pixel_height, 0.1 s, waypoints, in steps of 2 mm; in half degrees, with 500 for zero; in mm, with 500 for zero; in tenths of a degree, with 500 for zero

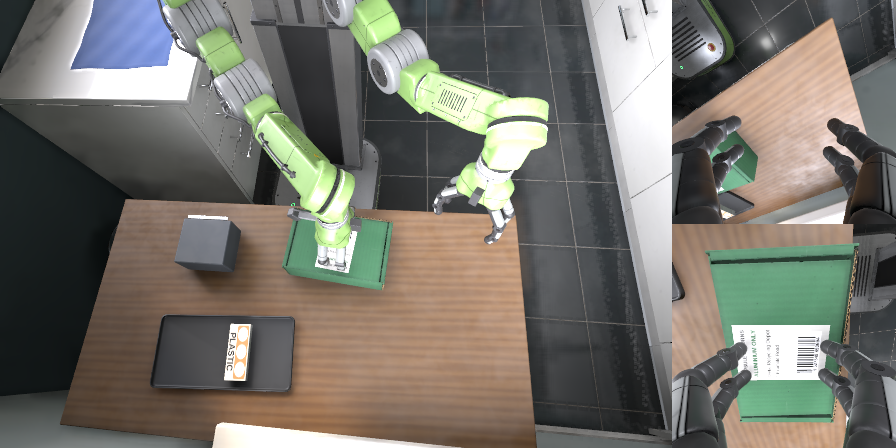R -60 783 247, -1 100 -3, 19 3 98, 81, tips 18 -48 146, 18 49 146, -18 49 147, -18 -48 147. L 209 728 274, -6 98 -19, 80 -7 -60, 96, tips 18 56 147, 18 -56 147, -18 -56 147, -18 56 147. Base. Camera 1717, -8 94 35, 100 8 0

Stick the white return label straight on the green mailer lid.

R321204516486500503509t500496500i500505500m500504500r500494499 L467217495500500500499t500500500i500501500m500500500r500500500 B500500500
